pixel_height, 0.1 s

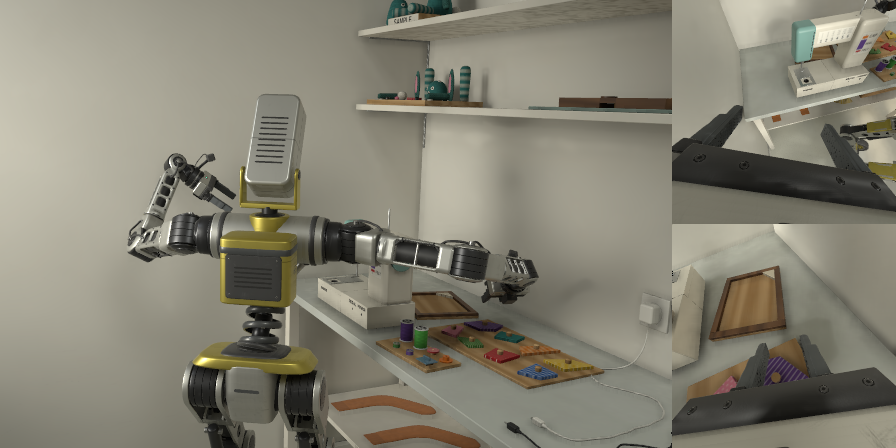R 476 553 1979, -18 57 80, 98 0 22, 44. L -335 328 2245, 80 57 17, 5 23 -97, 110. Base. Camera 646, 0 17 99, 100 -3 0

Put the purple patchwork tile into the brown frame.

R490307070499498500500 L229201317 B500500500
